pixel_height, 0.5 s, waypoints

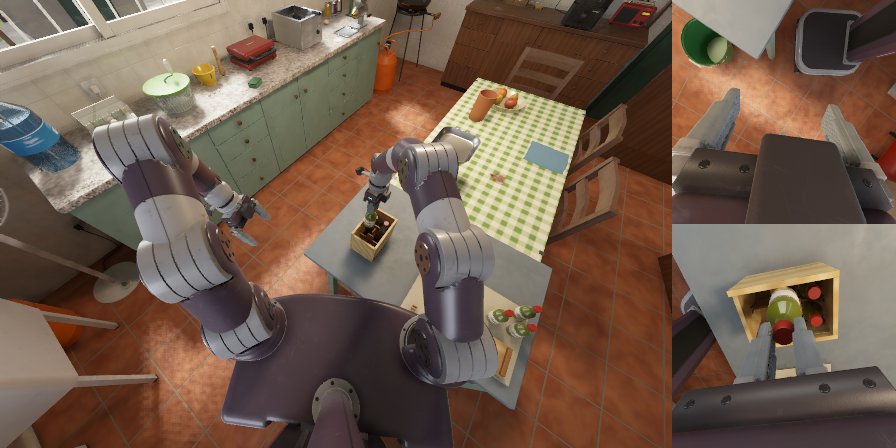R 143 705 510, 0 100 -1, 60 1 80, 23. L -253 643 378, 39 92 -9, -24 0 -97, 94. Base. Camera 950, 0 85 53, 100 0 0

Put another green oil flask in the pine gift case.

R370218170500500500477 L259228306500500500500 B500500500
